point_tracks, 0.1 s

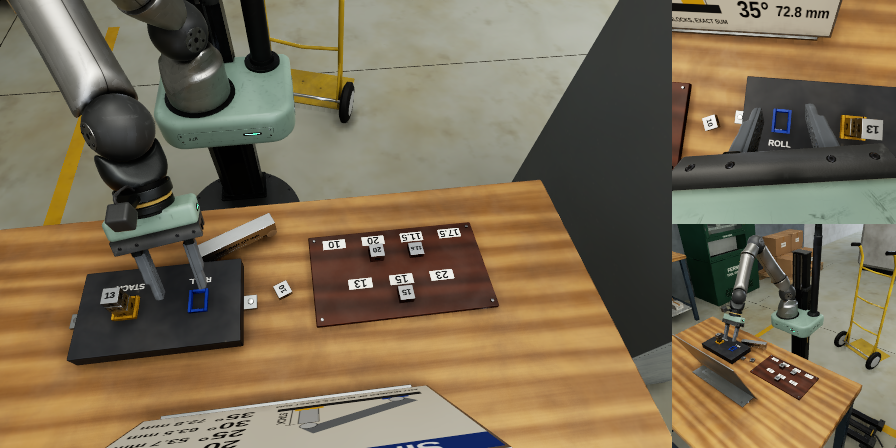R -222 85 568, 15 89 43, -96 24 -16, 48. Camera 1446, 1 -54 -84
0: (149.0, 206.3, 0.517)
1: (202.8, 277.0, 0.574)
2: (153.9, 289.4, 0.563)

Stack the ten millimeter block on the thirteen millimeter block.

0: (189.7, 203.6, 0.539)
1: (241.4, 268.3, 0.599)
2: (196.1, 284.3, 0.585)
